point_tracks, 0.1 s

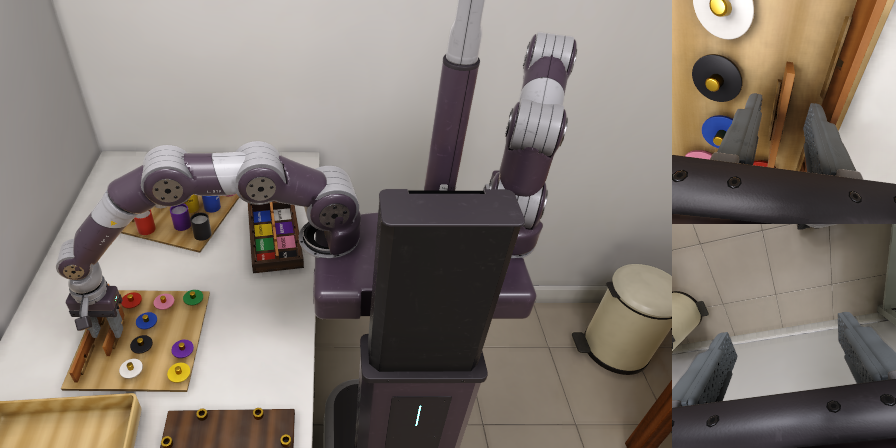R 444 -31 1479, -1 75 67, -100 0 -1, 94. L -512 236 1243, 0 75 67, -100 -1 0, 41. Base. Camera 1072, 1 -74 -67
0: (512.4, 175.2, 1.399)
1: (523.6, 211.5, 1.480)
2: (480.9, 211.4, 1.478)
10: (90.3, 293.1, 1.163)
11: (92.2, 328.7, 1.243)
12: (119.4, 328.8, 1.243)
base: (0.000, 0.000, 0.000)

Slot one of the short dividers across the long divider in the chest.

0: (512.5, 175.2, 1.399)
1: (523.7, 211.5, 1.480)
2: (481.0, 211.4, 1.478)
10: (92.4, 298.0, 1.173)
11: (99.4, 333.0, 1.253)
12: (116.1, 333.1, 1.253)
